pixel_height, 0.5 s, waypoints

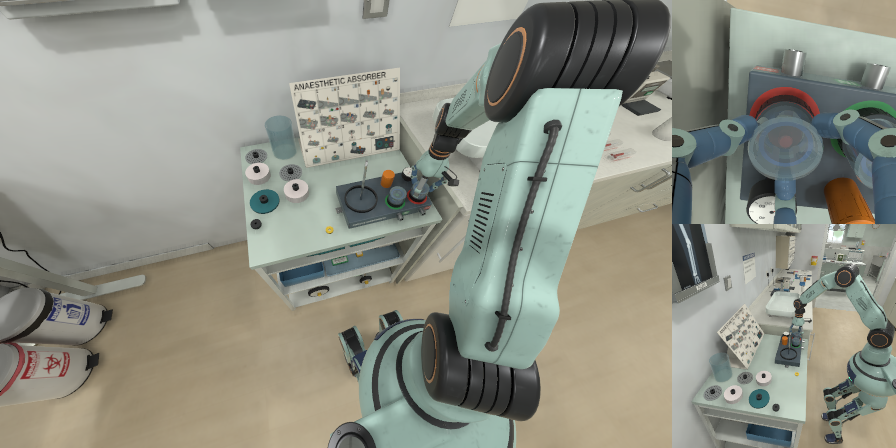R 294 595 505, 0 100 -1, -100 0 9, 49, tips 0 -31 146, 29 16 146, -28 18 146. Base. Head -20 59. Camera 681, 0 86 52, 100 0 0

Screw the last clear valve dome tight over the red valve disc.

R420187087500627499485t500530485i462479477m536476477 B500500500
